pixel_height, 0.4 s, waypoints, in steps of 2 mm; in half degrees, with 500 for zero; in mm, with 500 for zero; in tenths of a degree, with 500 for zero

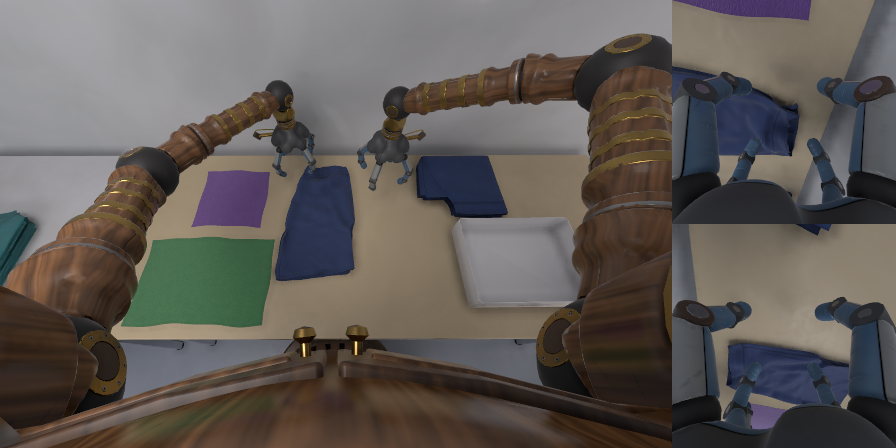R 164 767 610, 0 100 -1, -49 -1 -87, 124, tips 0 -72 179, 69 0 179, 0 71 179, -70 0 179. L -149 805 694, 5 100 0, -77 4 64, 123, tips 0 73 179, 72 0 179, 0 -70 179, -70 0 179. Base. Camera 1706, 0 89 46, 100 0 0

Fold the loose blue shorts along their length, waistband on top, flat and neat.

R372166464500500500485t500508500i492500500m500492500r508500500 L298160447501500502484t500491500i492500500m500508500r508500500 B501500500
